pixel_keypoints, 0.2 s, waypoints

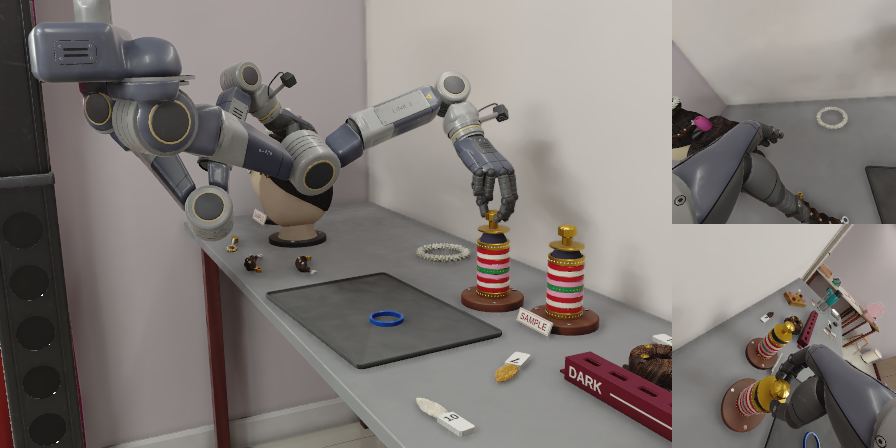R 285 -21 1306, 3 98 22, 46 18 -87, 28, tips 15 23 124, 25 66 126, 6 67 126, -10 43 56, -22 42 51. L -58 -129 1588, 30 95 1, -60 20 -78, 96, tips 15 12 123, 21 -106 124, 4 -106 125, -13 -107 122, -28 -104 102. Base. Camera 1209, -3 -97 -22

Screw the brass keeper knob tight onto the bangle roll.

R657382500642478501669486498t500496500i500510499m500507499r500498504l501499503 L457333500 B499500500
